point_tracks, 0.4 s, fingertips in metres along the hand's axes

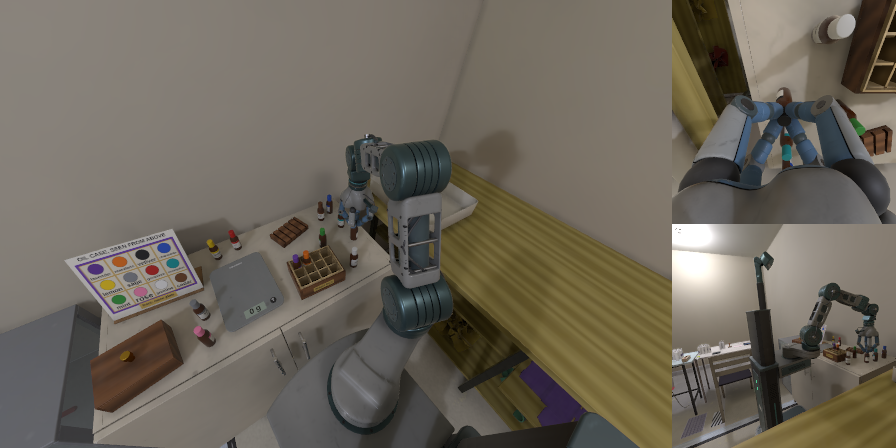R 69 -9 862, 0 70 71, -95 -21 21, 12, tips 0 -15 156, 16 0 157, 0 16 157, -15 0 157. Base. Camera 711, 0 -70 -71
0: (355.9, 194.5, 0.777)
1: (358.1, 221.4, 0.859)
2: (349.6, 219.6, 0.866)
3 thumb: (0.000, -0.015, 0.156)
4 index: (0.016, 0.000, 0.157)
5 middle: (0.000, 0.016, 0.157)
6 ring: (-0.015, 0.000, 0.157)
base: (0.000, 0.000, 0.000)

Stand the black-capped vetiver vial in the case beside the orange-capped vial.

0: (348.4, 184.1, 0.717)
1: (349.8, 213.7, 0.800)
2: (344.1, 212.5, 0.804)
3 thumb: (0.000, 0.010, 0.141)
4 index: (-0.022, 0.000, 0.128)
5 middle: (0.000, -0.022, 0.128)
6 ring: (0.022, 0.000, 0.128)
